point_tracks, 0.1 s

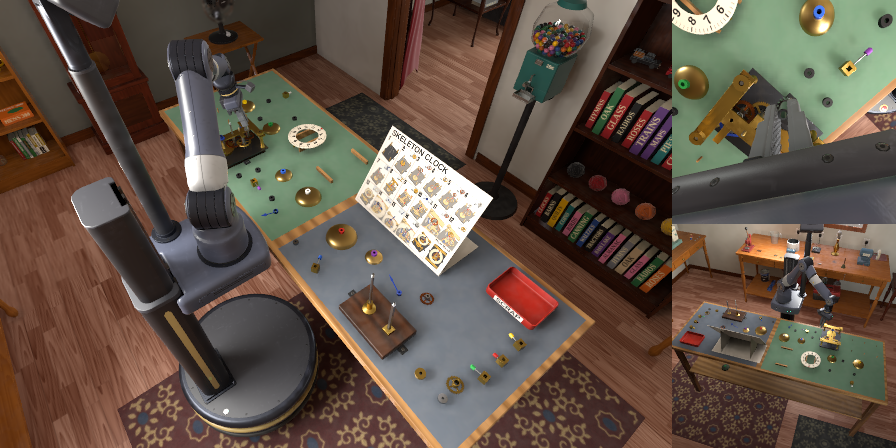R -335 -375 1492, 23 61 76, 11 76 -65, 11. Base. Camera 1099, -1 -64 -77
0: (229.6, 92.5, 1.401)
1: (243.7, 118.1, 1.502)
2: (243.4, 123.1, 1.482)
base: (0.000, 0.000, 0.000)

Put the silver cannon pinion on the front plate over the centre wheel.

0: (219.7, 86.2, 1.422)
1: (234.1, 112.0, 1.522)
2: (233.8, 116.4, 1.504)
